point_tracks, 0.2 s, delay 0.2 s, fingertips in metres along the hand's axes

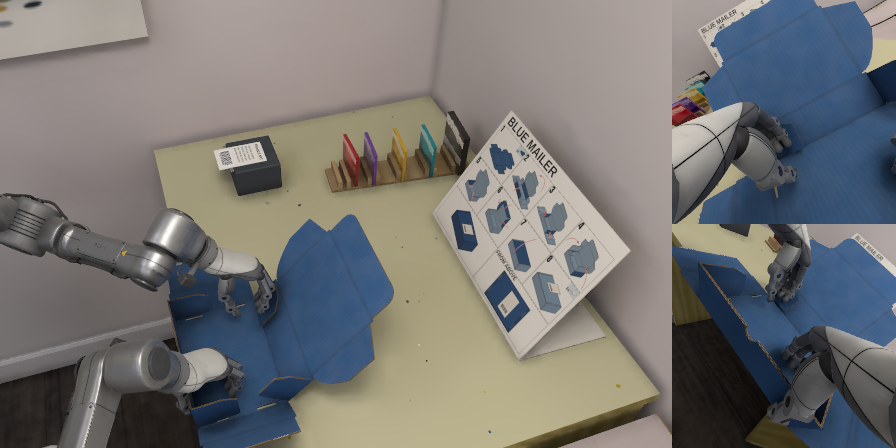R -233 305 1183, -5 73 68, 74 -43 52, 69, tips 12 9 134, 25 98 135, 6 90 135, -11 88 131. L -173 166 1295, 5 81 58, -94 23 -24, 30, tips 15 -27 134, 25 -74 135, 6 -73 135, -11 -74 132. Base. Camera 1074, 1 -71 -71
0: (199.3, 352.8, 1.102)
1: (184.0, 406.9, 1.160)
2: (225.8, 378.7, 1.206)
3 thumb: (0.012, 0.009, 0.134)
4 index: (0.025, 0.098, 0.135)
5 middle: (0.006, 0.090, 0.135)
6 ring: (-0.011, 0.088, 0.131)
10: (239.1, 259.7, 1.225)
11: (234.9, 310.5, 1.289)
12: (259.6, 303.8, 1.301)
13 thumb: (0.015, -0.027, 0.134)
14 index: (0.025, -0.074, 0.135)
15 middle: (0.006, -0.073, 0.135)
16 ring: (-0.011, -0.074, 0.132)
base: (0.000, 0.000, 0.000)

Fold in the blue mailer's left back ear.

0: (201.2, 356.2, 1.110)
1: (183.9, 410.8, 1.165)
2: (224.8, 384.4, 1.213)
3 thumb: (0.011, 0.009, 0.134)
4 index: (0.025, 0.094, 0.136)
5 middle: (0.006, 0.092, 0.136)
10: (239.4, 259.8, 1.226)
11: (235.2, 310.6, 1.289)
12: (259.9, 304.0, 1.301)
14 index: (0.025, -0.073, 0.135)
15 middle: (0.006, -0.074, 0.135)
